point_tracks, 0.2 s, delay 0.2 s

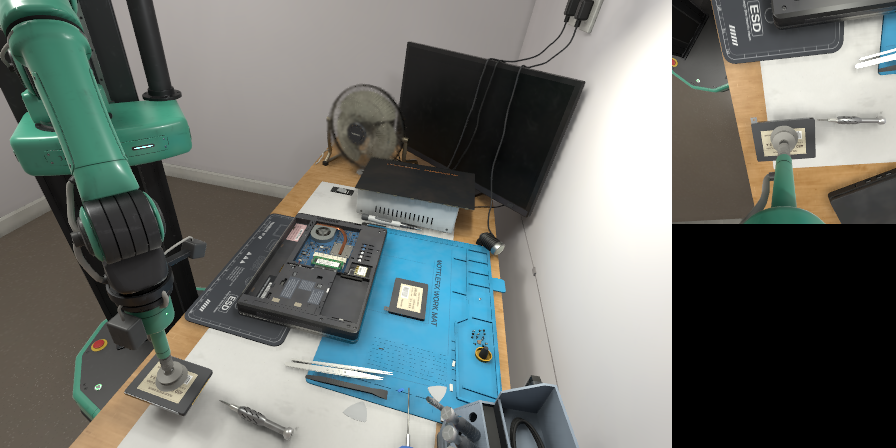R -243 231 528, -6 84 54, 95 22 -23, 0. Camera 548, 3 -82 -57
0: (153.6, 323.4, 0.462)
1: (165.4, 376.7, 0.530)
2: (176.7, 381.0, 0.525)

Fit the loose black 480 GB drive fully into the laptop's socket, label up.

0: (164.7, 317.2, 0.470)
1: (174.1, 371.6, 0.536)
2: (186.0, 375.1, 0.532)
